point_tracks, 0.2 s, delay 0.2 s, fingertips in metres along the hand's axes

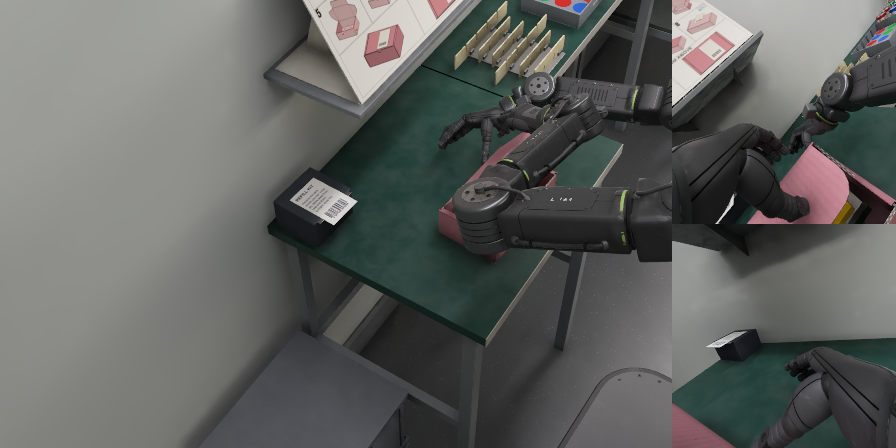R 266 -151 1912, -41 91 2, -84 -39 37, 81, tips 13 -10 103, 18 89 104, 3 90 105, -11 90 102, -23 87 86. L 357 -163 1749, -5 51 86, 60 70 -38, 55, tips 13 -5 104, 18 -72 105, 3 -72 105, -10 -73 102, -22 -68 93. Base. Camera 2234, -8 -65 -76
0: (486.1, 98.5, 1.909)
1: (484.0, 159.7, 1.893)
2: (440.9, 142.4, 1.930)
3 thumb: (0.013, -0.010, 0.103)
4 index: (0.018, 0.089, 0.104)
5 middle: (0.003, 0.090, 0.105)
6 ring: (-0.011, 0.090, 0.102)
7 little: (-0.023, 0.087, 0.086)
10: (536.8, 98.2, 1.647)
11: (534.9, 150.9, 1.735)
12: (508.6, 124.8, 1.764)
13 thumb: (0.013, -0.005, 0.104)
14 index: (0.018, -0.072, 0.105)
15 middle: (0.003, -0.072, 0.105)
16 ring: (-0.010, -0.073, 0.102)
17 little: (-0.022, -0.068, 0.093)
base: (0.000, 0.000, 0.000)

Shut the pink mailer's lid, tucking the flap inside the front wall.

0: (486.2, 98.5, 1.909)
1: (484.0, 159.7, 1.893)
2: (441.0, 142.3, 1.930)
3 thumb: (0.013, -0.011, 0.103)
4 index: (0.018, 0.090, 0.104)
5 middle: (0.004, 0.089, 0.105)
6 ring: (-0.010, 0.090, 0.102)
7 little: (-0.024, 0.088, 0.086)
10: (537.7, 87.9, 1.629)
11: (535.5, 141.5, 1.718)
12: (509.1, 115.4, 1.746)
13 thumb: (0.013, -0.005, 0.105)
15 middle: (0.003, -0.073, 0.105)
17 little: (-0.023, -0.072, 0.092)
